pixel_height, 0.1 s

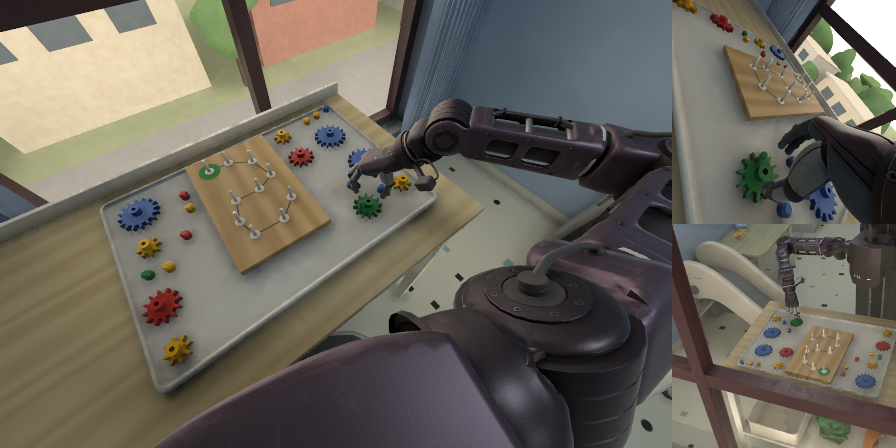R 72 423 338, 0 100 0, -94 0 35, 45, tips 13 10 105, 20 67 105, 5 68 105, -9 34 56, -18 33 50. Base. Camera 495, 0 86 52, 100 0 0

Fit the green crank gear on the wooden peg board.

R369190070500500500495t500505500i500497500m500496499r500500500l500500500 B500500500
